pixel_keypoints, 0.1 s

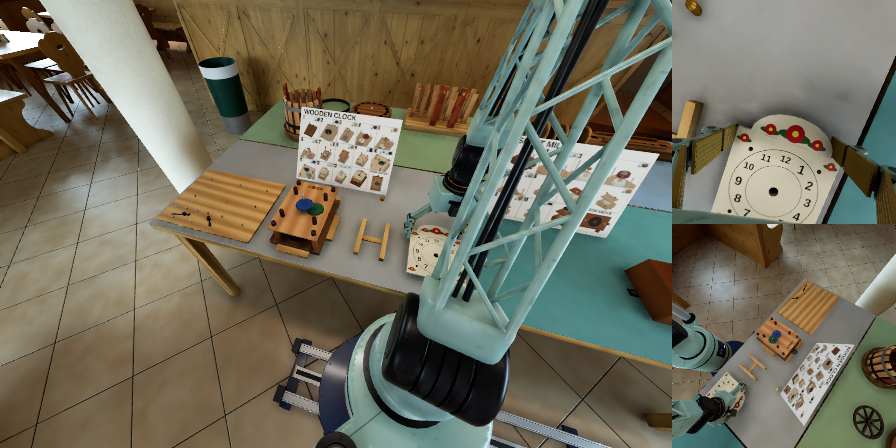R 352 42 826, 1 64 77, 100 6 -6, 161. Base. Head -30 50. Camera 671, 0 -64 -77

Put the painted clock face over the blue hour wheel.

R606483499571513499617518500 B500500500
